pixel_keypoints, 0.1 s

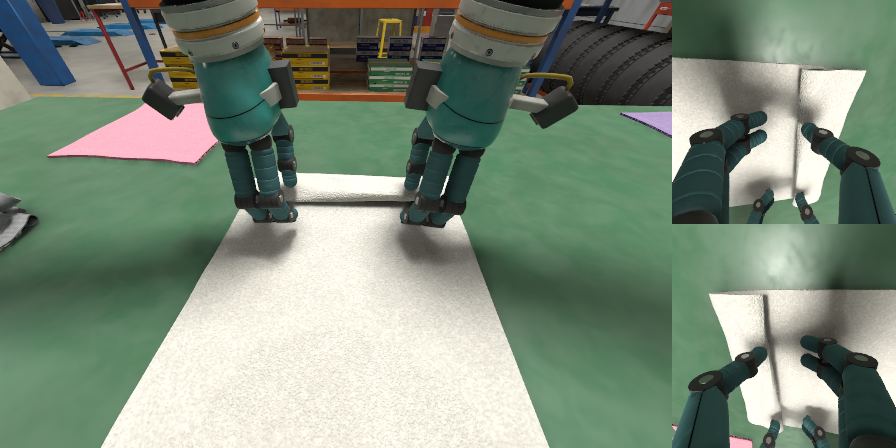R 92 -32 297, -10 62 78, -6 78 -62, 36, tips 0 -27 146, 12 26 147, -12 26 147. L -60 -36 299, 13 62 77, 8 -78 62, 37, tips 0 28 146, 12 -26 147, -12 -27 147. Base. Head 0 43. Camera 1037, 0 -73 -68

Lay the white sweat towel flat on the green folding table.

R631293496576435491584490470t500500500i500500500m500500500 L407288494451434481441481480t500500500i500500500m500500500 B500500500
